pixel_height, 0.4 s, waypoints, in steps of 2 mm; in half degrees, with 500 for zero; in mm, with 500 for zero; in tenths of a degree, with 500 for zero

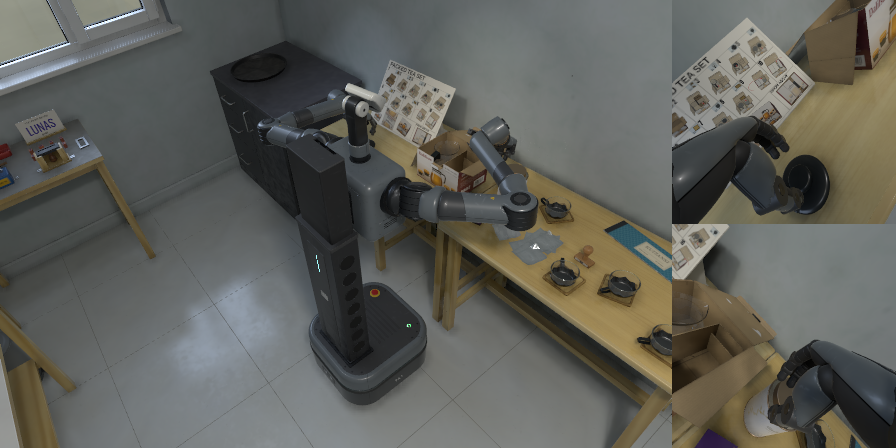R 480 1101 1411, 0 100 0, 65 0 76, 35, tips 17 21 124, 26 73 125, 6 73 125, -13 40 67. L -3 1220 1844, 0 100 -1, -95 -1 -31, 54, tips 17 -12 123, 27 -82 125, 6 -82 124, -13 -40 66. Base. Camera 2055, -8 69 72, 99 11 0

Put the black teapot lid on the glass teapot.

R499159477500501500501t500500500i500500500m500500500r500500499 L364141395500499500499t500500500i500500500m500500500r500500500 B500500500
